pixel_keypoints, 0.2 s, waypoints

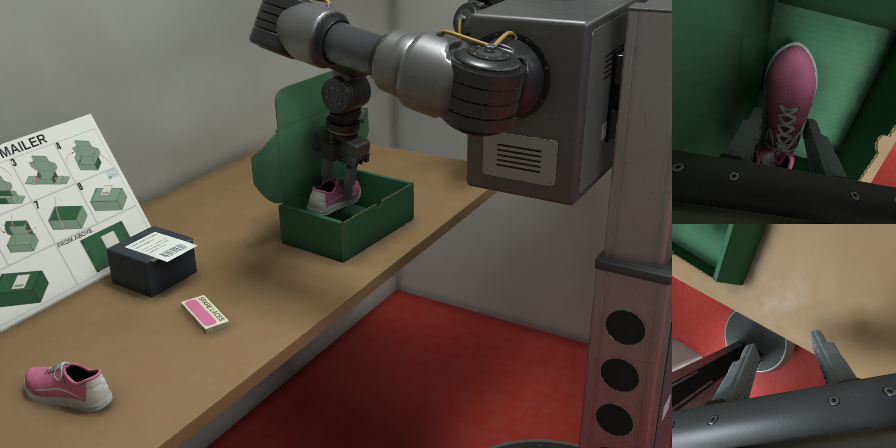R 263 -234 1800, -18 97 17, -5 -18 98, 58. L 2 -75 1682, -8 86 50, 78 37 -51, 45. Base. Camera 730, -5 -91 -42

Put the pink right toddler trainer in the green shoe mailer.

R629259500 L503392513508477514487461512 B500500500
